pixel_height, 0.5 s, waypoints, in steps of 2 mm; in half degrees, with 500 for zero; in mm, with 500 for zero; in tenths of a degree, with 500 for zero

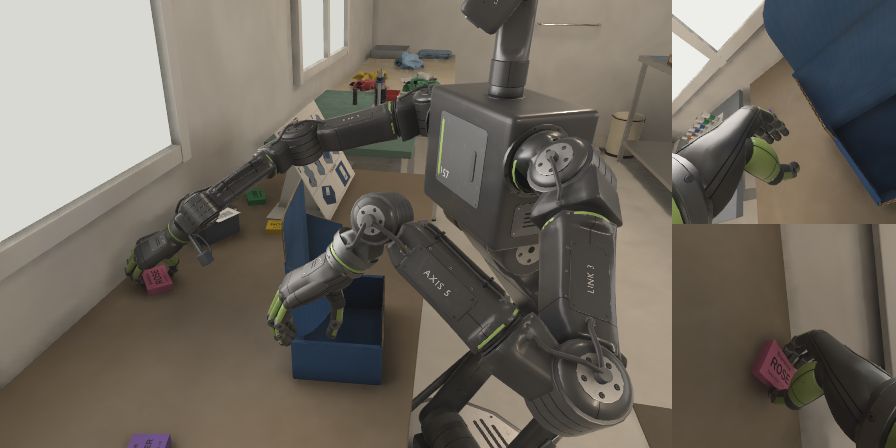R -419 616 972, -24 87 44, -87 1 -49, 51, tips 15 14 124, 21 80 125, 4 80 125, -13 75 122, -27 77 109. L -37 468 592, 3 100 0, 99 -3 -10, 45, tips 15 -17 124, 21 -76 126, 4 -76 125, -12 -78 122, -27 -79 109. Base. Camera 1435, 0 44 90, 100 0 0

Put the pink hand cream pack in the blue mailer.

R153265425500500499485t501513498i500489499m500493499r500497500l500498500 L310328483500500500499t500500500i500500500m500501501r500500500l499500500 B500500500
